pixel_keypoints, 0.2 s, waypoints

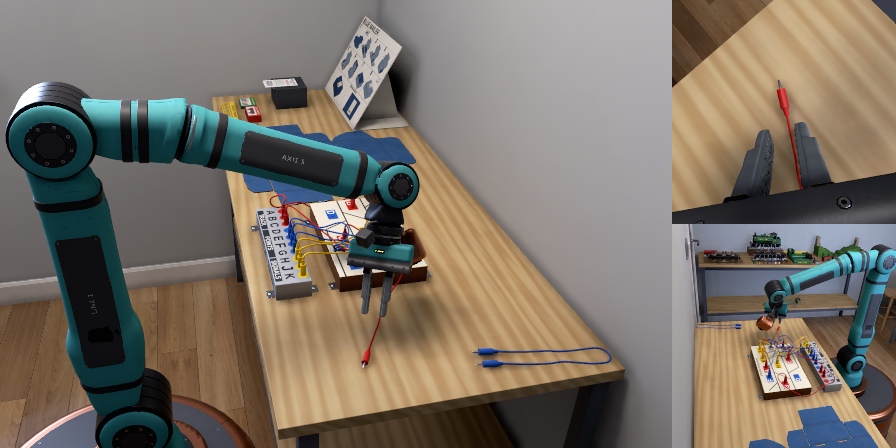R 69 152 1167, -12 99 8, -97 -13 22, 22. Camera 1604, 1 -86 -51

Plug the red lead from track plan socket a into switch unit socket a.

R545530500548631499526625499
